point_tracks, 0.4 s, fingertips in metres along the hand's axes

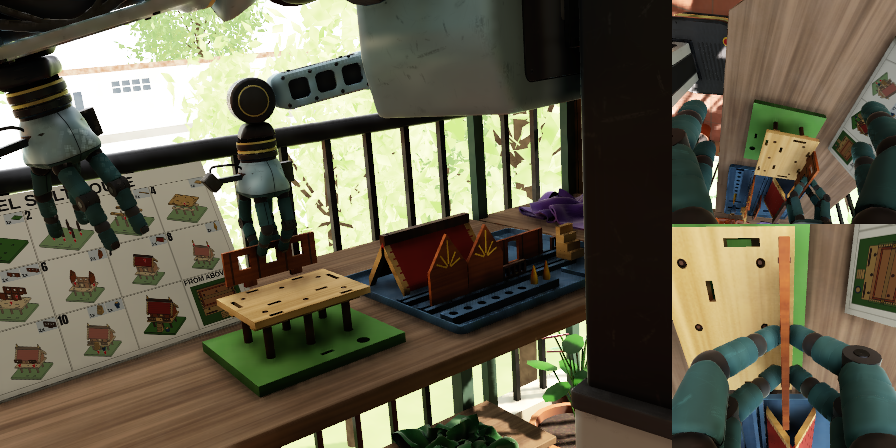R -102 32 1007, 10 97 23, -54 -14 83, 0, tips 18 -7 130, 19 9 131, -19 9 130, -19 -7 131. L -273 2 737, 25 89 37, -73 -8 68, 112, tips 19 66 131, 19 -66 131, -19 -66 131, -19 66 131. Base. Camera 398, -11 -97 -23
0: (258.7, 167.1, 0.979)
1: (271.9, 244.9, 0.999)
2: (266.1, 242.8, 1.015)
3 thumb: (0.018, -0.007, 0.130)
4 index: (0.019, 0.009, 0.131)
5 middle: (-0.019, 0.009, 0.130)
6 ring: (-0.019, -0.007, 0.131)
10: (50.1, 123.4, 0.692)
11: (67.1, 219.9, 0.782)
12: (123.3, 229.6, 0.693)
13 thumb: (0.019, 0.066, 0.131)
14 index: (0.019, -0.066, 0.131)
15 middle: (-0.019, -0.066, 0.131)
16 ring: (-0.019, 0.066, 0.131)
base: (0.000, 0.000, 0.000)

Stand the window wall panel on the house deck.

0: (258.8, 168.9, 0.979)
1: (272.6, 246.8, 0.997)
2: (266.7, 244.6, 1.015)
3 thumb: (0.018, 0.008, 0.123)
4 index: (0.019, -0.015, 0.118)
5 middle: (-0.019, -0.014, 0.118)
6 ring: (-0.019, 0.015, 0.118)
10: (50.2, 123.3, 0.692)
11: (67.3, 219.8, 0.782)
12: (123.2, 229.6, 0.693)
